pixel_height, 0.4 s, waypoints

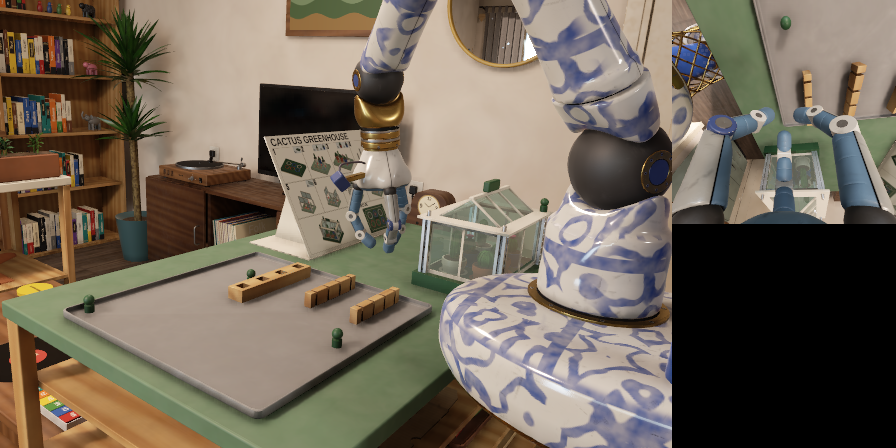R 91 250 878, 12 99 5, -24 -2 97, 26, tips 0 -21 146, 18 11 146, -18 11 146. Base. Camera 410, 1 25 97, 100 -6 0

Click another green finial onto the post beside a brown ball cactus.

R338294087502518500499t500500500i500500500m499499500 B500500500
